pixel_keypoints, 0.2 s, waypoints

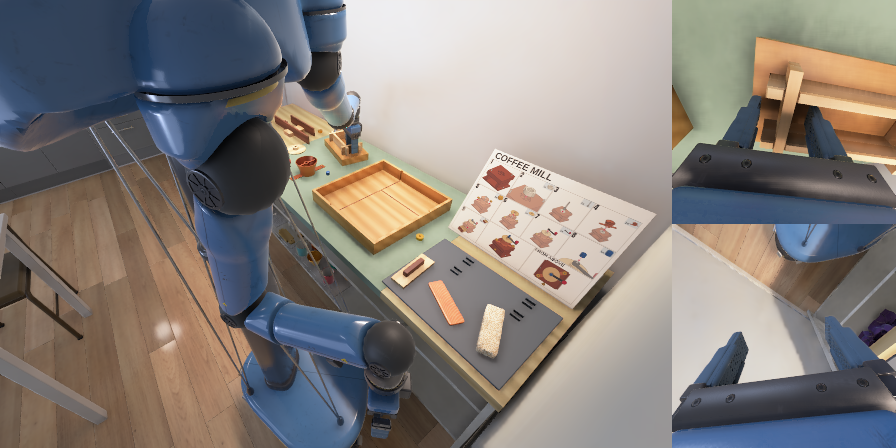R 87 347 587, 4 74 67, 15 -66 73, 94. L 76 -365 1438, 4 75 67, -37 -61 70, 54. Base. Camera 753, -4 -74 -67

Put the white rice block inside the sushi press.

R547725500 L515345494 B500500500
